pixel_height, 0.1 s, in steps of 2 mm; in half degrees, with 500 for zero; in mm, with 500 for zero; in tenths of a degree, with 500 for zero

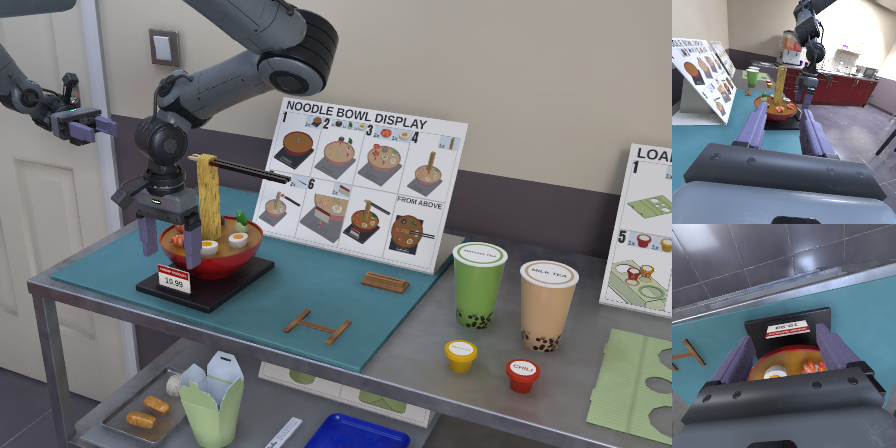R -282 590 1201, 0 100 1, -88 0 48, 86. L -481 470 1527, 74 0 -68, -68 0 -74, 46. Base. Camera 1556, 0 40 91, 100 -1 0

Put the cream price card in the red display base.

R178240500500500500500 L101131543 B500500500
